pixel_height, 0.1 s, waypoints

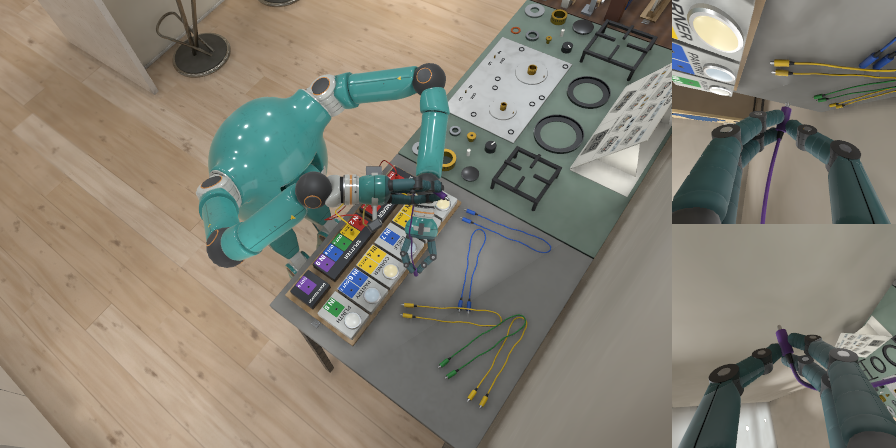R 77 850 526, 99 10 -1, -9 95 30, 0, tips 0 -9 145, 12 12 148, -12 4 145. L 48 1350 578, -19 57 -80, 98 3 -20, 2, tips 0 10 144, 12 -8 146, -12 -11 146. Base. Camera 1475, -12 87 48, 99 13 0

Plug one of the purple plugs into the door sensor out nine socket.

R434189626500500500499t500515493i500485494m500492496 L415267126500500500498t500485492i500511495m500513494 B494497524
